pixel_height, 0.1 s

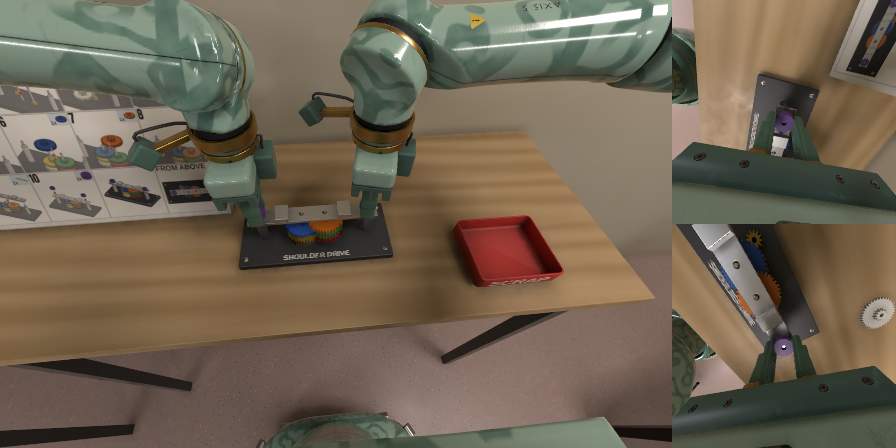R 50 322 264, 0 100 0, 17 0 99, 23. L -119 321 248, 0 100 0, -12 0 99, 23. Base. Camera 403, 0 82 57, 100 0 0

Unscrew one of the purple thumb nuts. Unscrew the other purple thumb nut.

R368200086500536500515 L255208087501537500510 B500500500
